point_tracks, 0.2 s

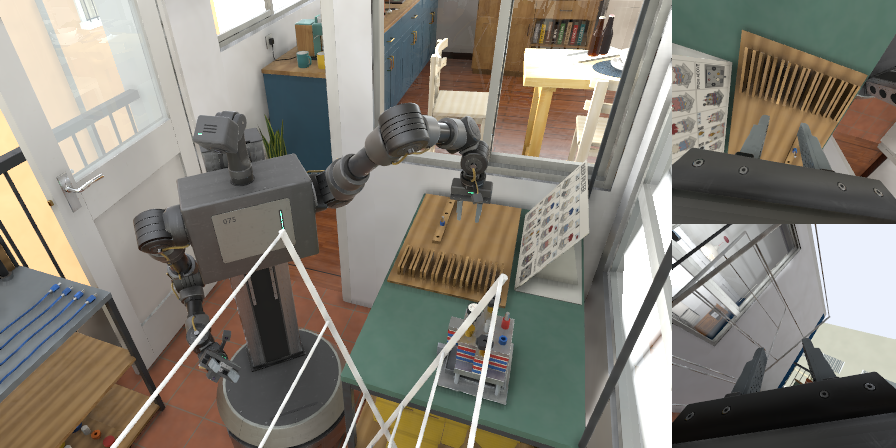R -301 408 1295, 41 -5 -91, -77 -55 -32, 50. L 394 -22 1408, 9 76 65, -95 -13 29, 40. Base. Camera 1862, -6 -80 -59
0: (217.1, 362.5, 1.404)
1: (236.0, 377.7, 1.306)
2: (214.3, 366.2, 1.284)
10: (471.2, 182.8, 1.330)
11: (457.0, 214.2, 1.416)
12: (477.9, 216.8, 1.399)
base: (0.000, 0.000, 0.000)

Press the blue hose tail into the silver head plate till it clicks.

0: (217.2, 362.4, 1.404)
1: (236.1, 377.6, 1.306)
2: (214.3, 366.2, 1.284)
10: (466.1, 173.6, 1.378)
11: (452.3, 204.9, 1.463)
12: (472.5, 207.3, 1.446)
